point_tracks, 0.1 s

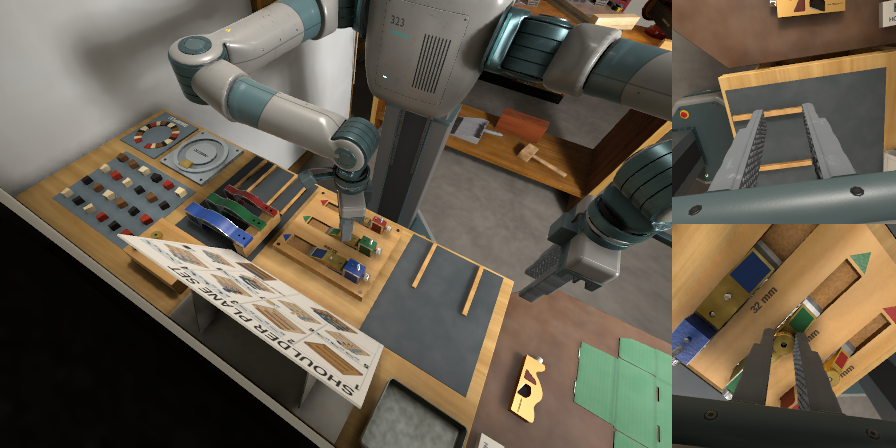R 22 16 716, -3 58 82, -8 -82 57, 21. L 346 104 530, -4 58 81, -53 68 -51, 40. Base. Camera 649, 3 -58 -81
0: (347.6, 197.3, 0.618)
1: (345.0, 237.2, 0.704)
2: (343.3, 222.8, 0.728)
10: (578.7, 247.0, 0.432)
11: (527.9, 295.7, 0.515)
12: (534.5, 269.2, 0.545)
base: (0.000, 0.000, 0.000)

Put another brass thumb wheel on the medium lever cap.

0: (348.1, 197.4, 0.619)
1: (342.6, 233.1, 0.711)
2: (346.9, 227.2, 0.722)
10: (578.6, 247.1, 0.432)
11: (528.0, 295.7, 0.515)
12: (534.6, 269.3, 0.545)
